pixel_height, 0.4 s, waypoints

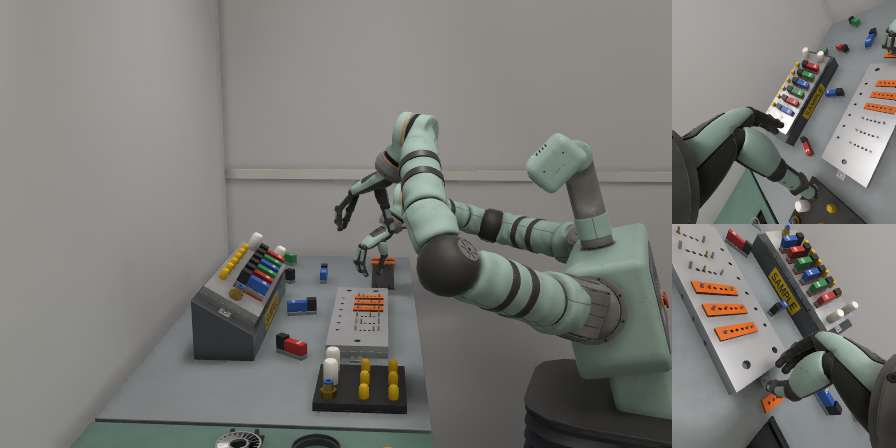R 89 482 1570, -1 100 0, -96 -1 -29, 21, tips 13 23 105, 17 56 106, 4 56 105. L 57 283 1207, 0 100 0, 91 0 -42, 81, tips 13 10 103, 18 -89 104, 3 -90 105. Base. Camera 549, 0 22 97, 100 0 0

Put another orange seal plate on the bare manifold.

R368270063500465500509t500495500i500505500m500506500 L366226266500500500500
